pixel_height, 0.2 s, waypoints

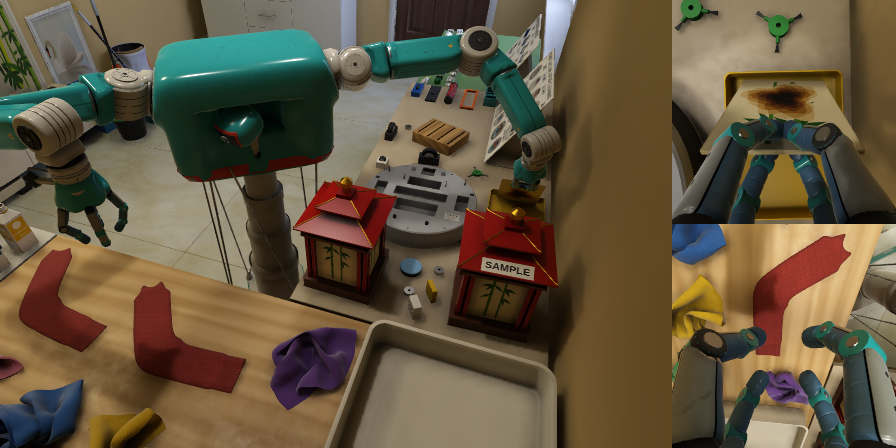R -440 536 596, 0 100 -1, 84 1 55, 42, tips 0 -28 123, 28 0 123, 0 27 123, -27 0 123. L 512 757 1012, 18 88 44, 89 -34 32, 2, tips 0 6 123, 7 0 123, 0 -9 123, -9 0 123. Base. Camera 872, -2 66 75, 100 2 0

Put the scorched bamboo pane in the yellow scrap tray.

R101231335500500500501t500501499i500500500m500500500r500500500 L523182116500500500498t500482488i475503480m499524484r525503482 B500500500
